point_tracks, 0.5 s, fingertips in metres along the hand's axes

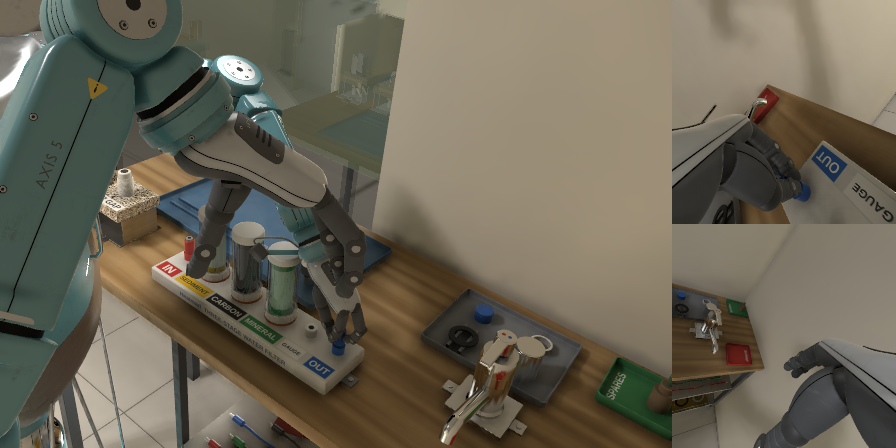R -52 37 502, -10 84 53, 99 7 7, 96, tips 15 -12 123, 21 106 124, 4 106 125. L 0 183 1020, -1 84 54, -67 -40 63, 1, tips 14 -35 124, 21 -44 123, 1 -59 125. Base. Camera 771, 10 -84 -53
0: (277.8, 131.7, 0.438)
1: (197.5, 263.9, 0.498)
2: (342.0, 273.2, 0.506)
3 thumb: (0.015, -0.012, 0.123)
4 index: (0.021, 0.106, 0.124)
5 middle: (0.004, 0.106, 0.125)
10: (335.7, 276.6, 0.956)
11: (331.0, 331.9, 1.027)
12: (339.5, 338.5, 1.014)
13 thumb: (0.014, -0.035, 0.124)
14 index: (0.021, -0.044, 0.123)
15 middle: (0.001, -0.059, 0.125)
base: (0.000, 0.000, 0.000)

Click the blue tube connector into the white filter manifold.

0: (279.6, 132.4, 0.438)
1: (199.0, 264.2, 0.498)
2: (343.3, 273.7, 0.507)
10: (335.5, 284.3, 0.965)
11: (330.7, 338.4, 1.036)
12: (338.8, 344.8, 1.024)
13 thumb: (0.016, -0.061, 0.113)
14 index: (0.020, -0.038, 0.120)
15 middle: (0.005, -0.042, 0.117)
